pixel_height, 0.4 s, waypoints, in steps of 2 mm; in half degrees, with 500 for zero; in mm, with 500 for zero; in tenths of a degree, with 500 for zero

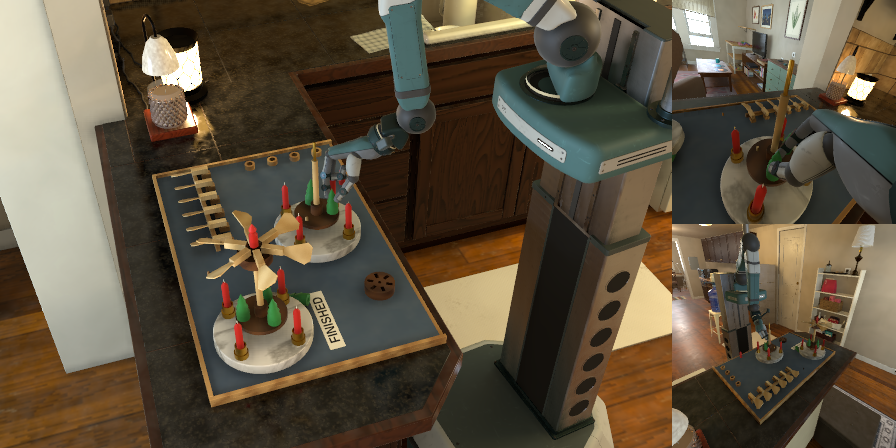R -19 975 1246, -30 86 -41, -83 -3 55, 2, tips 16 34 124, 16 57 125, 7 45 63. Base. Camera 2008, -1 65 76, 100 1 0

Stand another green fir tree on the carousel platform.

R332197511500500500498t502517494i502485494m500500500 B500500500
